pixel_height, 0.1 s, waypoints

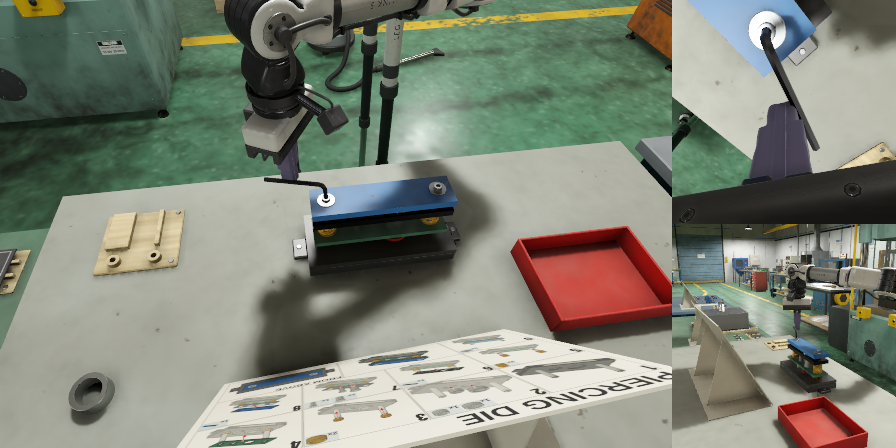R -71 404 416, 2 100 2, -36 2 -93, 0. Base. Camera 568, 0 78 62, 100 1 0

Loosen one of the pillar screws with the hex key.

R287188161495500503501 B500500499
